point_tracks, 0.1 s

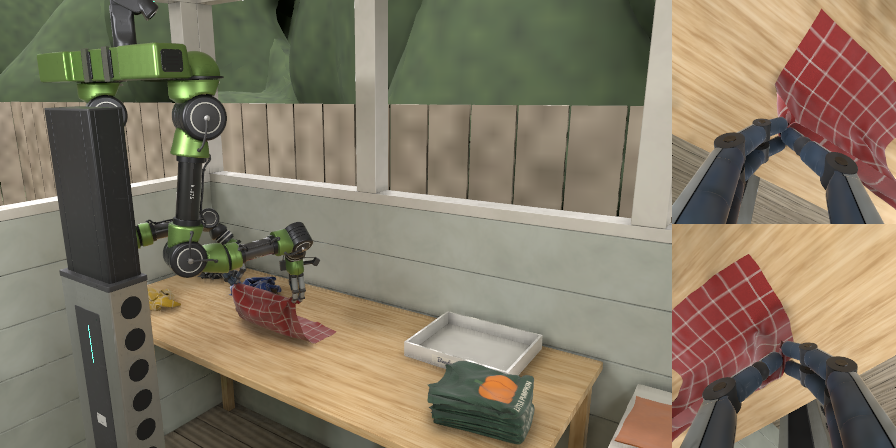R -129 239 1817, 5 96 28, 35 25 -90, 0, tips 0 -10 146, 12 6 147, -12 6 147. L -365 200 1991, 5 96 29, 99 0 -17, 0, tips 0 6 146, 12 -5 147, -12 -5 147. Base. Camera 1659, -2 -97 -25
0: (292.9, 261.6, 1.784)
1: (294.7, 295.0, 1.826)
2: (296.4, 297.2, 1.808)
3: (0.000, -0.010, 0.146)
4: (0.012, 0.006, 0.147)
5: (-0.012, 0.006, 0.147)
10: (229.3, 247.2, 1.956)
11: (235.6, 278.9, 1.989)
12: (230.3, 278.9, 1.993)
13: (0.000, 0.006, 0.146)
14: (0.012, -0.005, 0.147)
15: (-0.012, -0.005, 0.147)
base: (0.000, 0.000, 0.000)

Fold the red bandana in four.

0: (294.4, 264.3, 1.792)
1: (295.7, 297.8, 1.833)
2: (297.4, 300.0, 1.814)
3: (0.000, 0.000, 0.142)
4: (0.012, -0.001, 0.144)
5: (-0.012, -0.002, 0.143)
10: (232.4, 247.6, 1.969)
11: (238.1, 279.3, 2.001)
12: (232.9, 279.2, 2.004)
13: (0.000, -0.006, 0.141)
14: (0.012, 0.004, 0.144)
15: (-0.012, 0.002, 0.144)
